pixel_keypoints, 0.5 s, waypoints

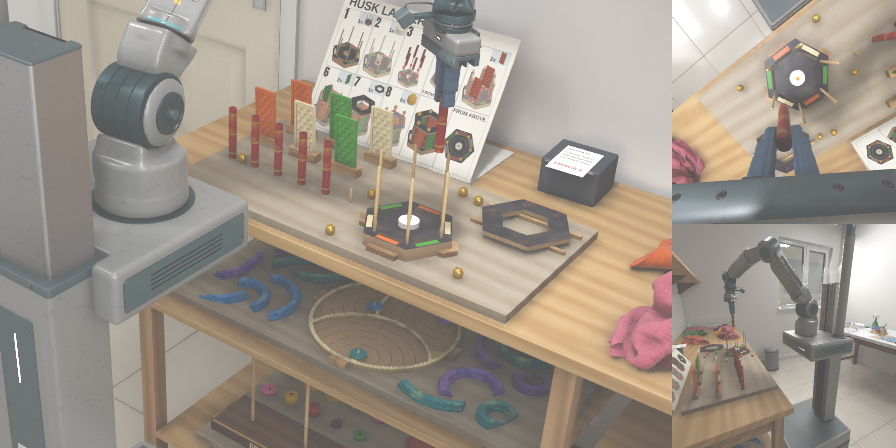R 180 -210 1853, -5 87 50, -41 -47 78, 15. Base. Camera 1027, 5 -87 -50

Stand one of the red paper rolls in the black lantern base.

R623235500621343500612333498 B500500500
